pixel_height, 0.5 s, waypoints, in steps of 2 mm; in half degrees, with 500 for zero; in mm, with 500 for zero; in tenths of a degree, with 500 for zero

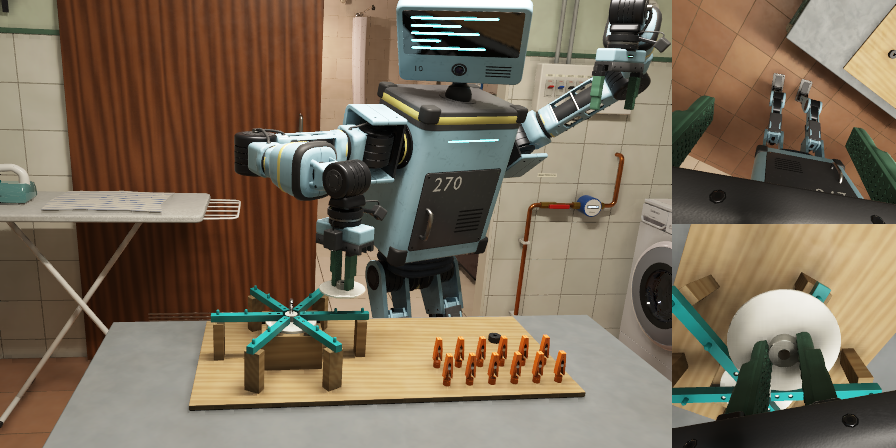R 30 423 1076, 1 100 0, 75 -1 -66, 22. L 640 72 1355, 0 100 0, -88 0 -48, 110. Base. Camera 1445, 1 27 96, 100 -4 0

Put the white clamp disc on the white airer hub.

R295285511500487501478 L612103687500500500500 B500500500
